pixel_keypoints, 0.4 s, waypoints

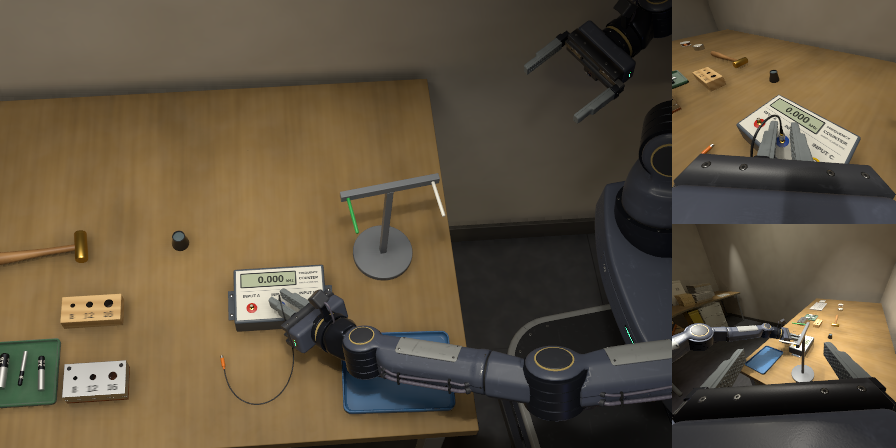R 359 -219 1528, -79 60 -9, -59 -72 37, 110. L -100 138 1697, -66 -34 67, 72 -54 44, 17. Camera 2423, 1 -48 -88

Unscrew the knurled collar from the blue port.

R773236500744340500691261500 L486656499449607498440617502
